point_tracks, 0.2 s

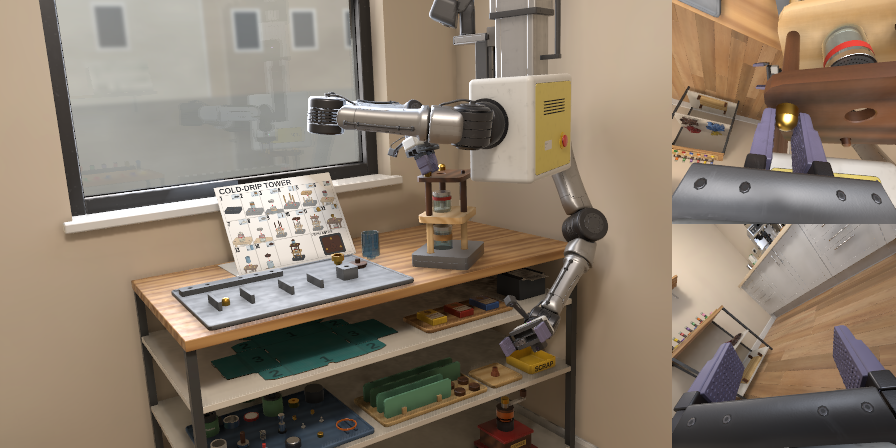R 480 302 1635, -57 16 -81, -68 46 57, 94. L 277 -164 1884, 33 94 -11, 73 -18 65, 20. Base. Camera 1344, -6 -98 -21
0: (536.3, 326.9, 1.732)
1: (541.0, 332.4, 1.603)
2: (503.3, 348.1, 1.668)
10: (414.6, 130.4, 1.897)
11: (432.9, 167.0, 1.897)
12: (424.2, 168.7, 1.871)
base: (0.000, 0.000, 0.000)

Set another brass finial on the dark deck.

0: (536.4, 326.9, 1.732)
1: (541.1, 332.4, 1.603)
2: (503.4, 348.1, 1.668)
10: (414.7, 130.6, 1.897)
11: (434.5, 166.8, 1.902)
12: (422.6, 169.2, 1.866)
